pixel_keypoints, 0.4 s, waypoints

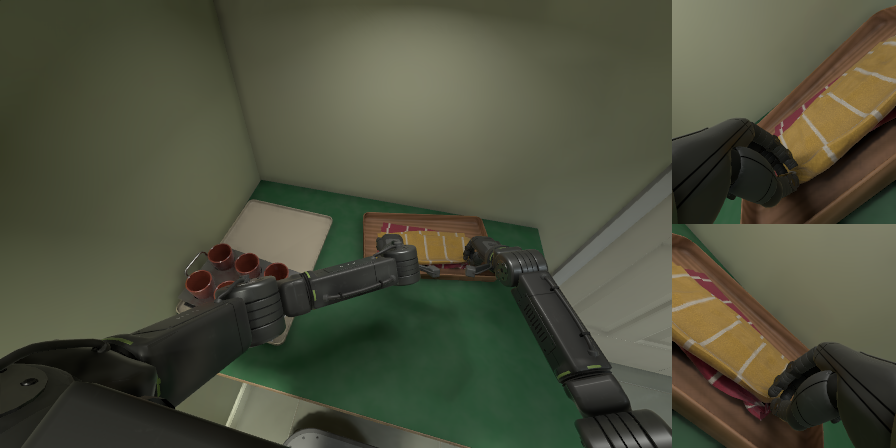R 350 93 767, 1 52 85, 6 -85 52, 0, tips 12 34 103, 21 45 105, 5 48 104, -8 35 49, -18 34 45. L 147 88 779, 1 52 86, -5 86 -52, 2, tips 14 -34 103, 20 -48 105, 5 -49 105, -9 -36 48, -19 -35 44. Base. Head 14 50. Camera 684, 0 -64 -77

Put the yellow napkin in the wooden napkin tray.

R652519500633565490630539509t500484501i499515501m500512501r500500505l500499503 L562516500554561491554535508t499515502i500489501m500489501r500502507l501502506 B500500500
